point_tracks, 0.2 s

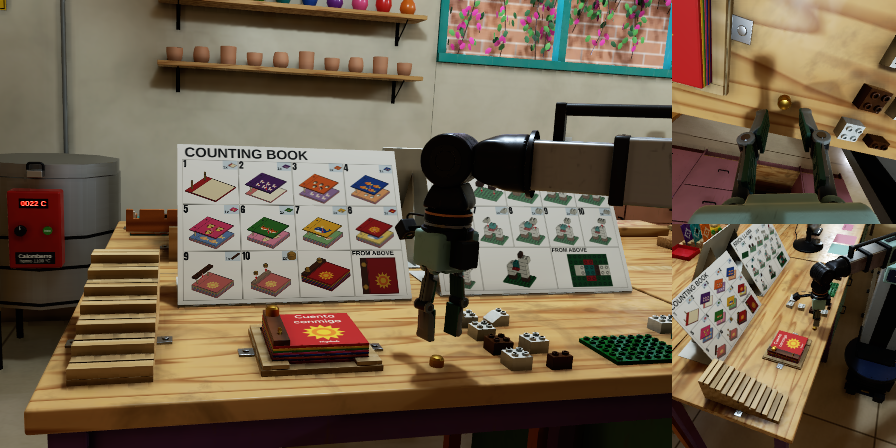R 142 140 885, -5 98 17, 85 -5 52, 36. Camera 1202, 5 -98 -17
0: (445.4, 239.3, 0.864)
1: (422.9, 328.1, 0.870)
2: (454.1, 322.6, 0.899)

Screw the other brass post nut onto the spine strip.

0: (445.4, 239.3, 0.864)
1: (423.3, 328.2, 0.870)
2: (453.8, 322.5, 0.900)
